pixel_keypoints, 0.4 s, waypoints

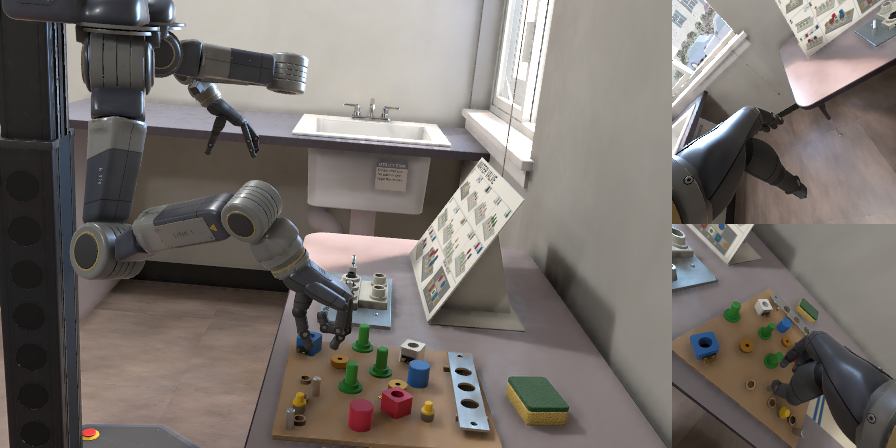R -21 178 1054, -7 96 28, 99 2 17, 12, tips 15 28 124, 15 66 125, 7 44 75, -10 40 66, -22 39 59. L -276 -190 1828, -8 96 28, -99 -4 -12, 96, tips 15 12 123, 21 -106 124, 4 -106 125, -13 -107 122, -28 -104 102. Base. Camera 556, 8 -96 -28

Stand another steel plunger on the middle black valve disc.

R486596487470706487494706488t500500500i500500500m500500500r500500499l500500500 B500500500
